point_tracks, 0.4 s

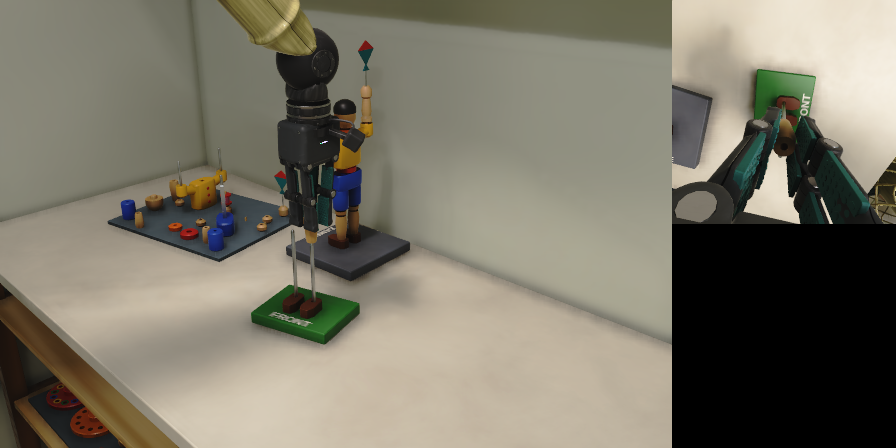R -38 -15 1084, 1 92 39, -65 30 -69, 18. Base. Camera 598, -3 -92 -39
0: (308.1, 135.9, 1.036)
1: (318.2, 209.3, 1.097)
2: (301.0, 216.6, 1.071)
base: (0.000, 0.000, 0.000)

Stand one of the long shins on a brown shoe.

0: (309.3, 171.0, 1.057)
1: (317.1, 242.2, 1.114)
2: (304.5, 248.2, 1.095)
